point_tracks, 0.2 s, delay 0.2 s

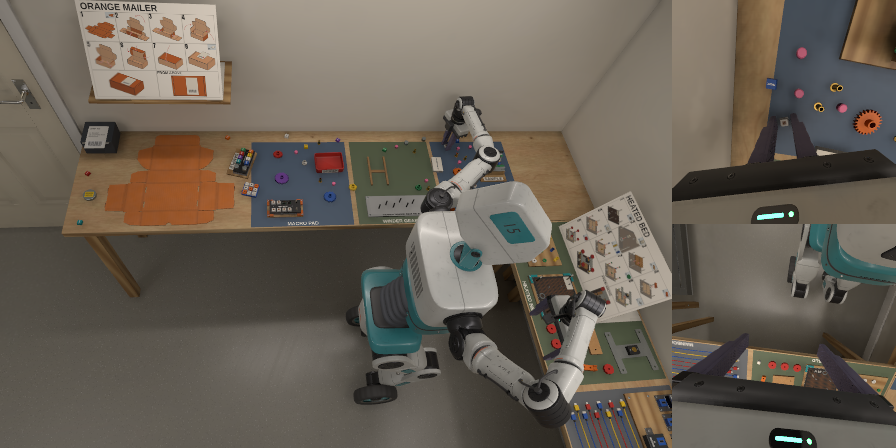R 631 340 1423, -10 50 86, -8 -86 50, 128. L 504 -360 2116, -9 50 86, 40 81 -43, 25. Base. Camera 2394, 10 -51 -86
0: (560.6, 321.0, 1.320)
1: (548.0, 357.9, 1.386)
2: (533.4, 310.6, 1.460)
10: (453.6, 126.1, 2.013)
11: (447.8, 147.8, 2.106)
12: (442.9, 140.4, 2.126)
base: (0.000, 0.000, 0.000)

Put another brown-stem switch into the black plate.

0: (560.5, 320.9, 1.321)
1: (548.0, 357.9, 1.387)
2: (533.4, 310.5, 1.460)
10: (453.8, 125.5, 2.010)
11: (446.7, 145.2, 2.109)
12: (444.5, 141.9, 2.118)
